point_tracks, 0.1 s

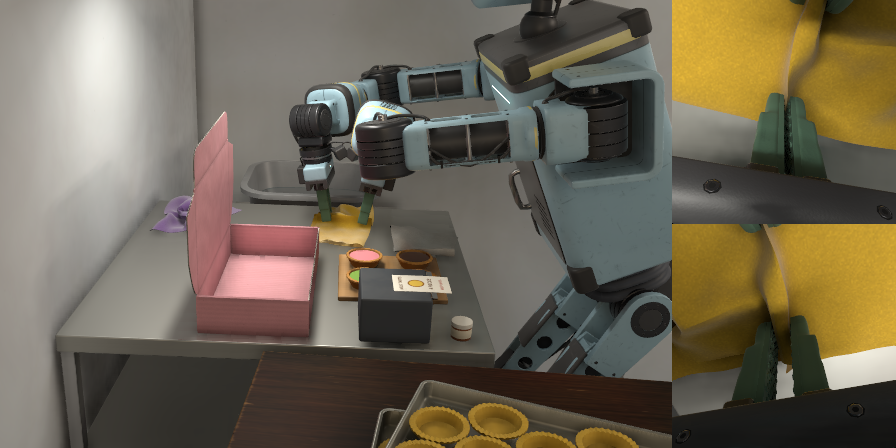R -20 -21 1650, 15 93 32, -13 35 -93, 12. L 60 -14 1638, -23 91 36, 14 -34 93, 3. Base. Camera 580, 3 -94 -35
0: (316.8, 160.1, 1.611)
1: (326.8, 210.7, 1.665)
2: (324.7, 215.6, 1.635)
10: (376.4, 164.5, 1.595)
11: (363.2, 214.8, 1.648)
12: (362.1, 218.3, 1.627)
base: (0.000, 0.000, 0.000)

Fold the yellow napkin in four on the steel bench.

0: (317.0, 154.6, 1.608)
1: (326.8, 206.3, 1.657)
2: (325.2, 209.7, 1.636)
10: (376.2, 159.2, 1.590)
11: (363.4, 210.0, 1.643)
12: (362.4, 213.1, 1.624)
